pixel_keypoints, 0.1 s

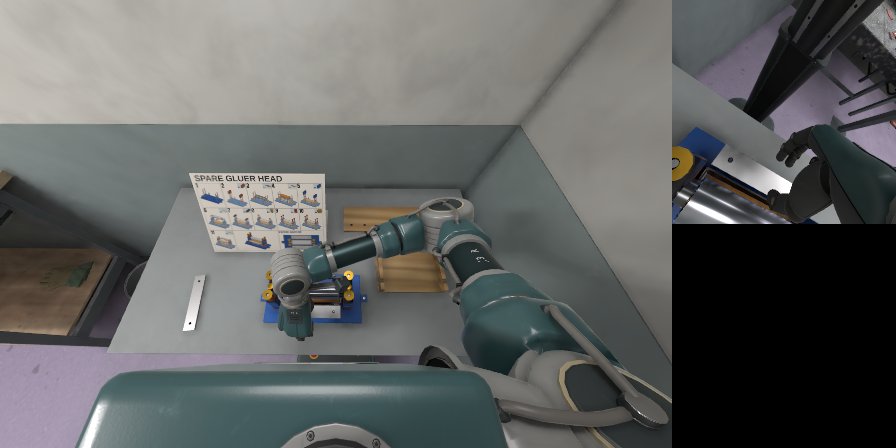R -74 238 594, 2 23 97, -4 97 -23, 37, tips 15 20 124, 24 72 125, 6 73 125, -10 40 66, -21 39 59. Base. Head 0 60. Camera 754, 0 -50 -86

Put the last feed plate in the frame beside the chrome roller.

R458622465470600470467631471t500500500i500499500m500500500r500500500l500500500 B500500500
